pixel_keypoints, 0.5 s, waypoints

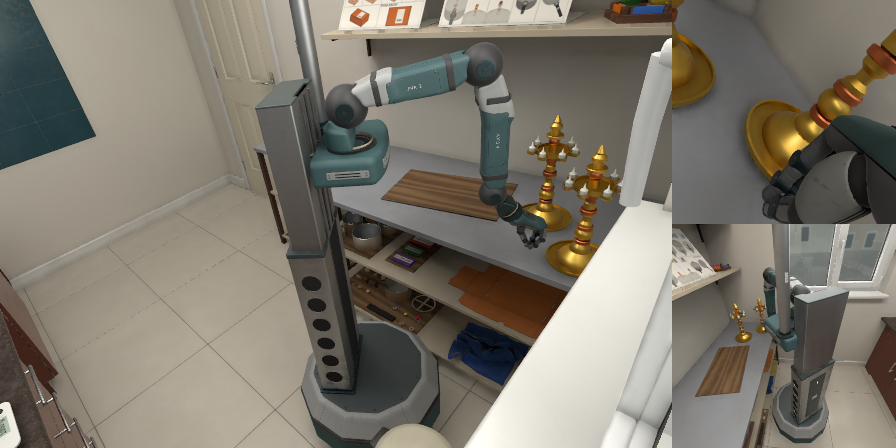R 598 59 1248, 20 77 60, 96 -3 -29, 0, tips 15 42 124, 21 50 125, 4 48 125. Base. Camera 865, -15 -83 -53

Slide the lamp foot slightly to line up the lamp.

R700498512693542511700542511t501502499i499498499m500501500 B500500500
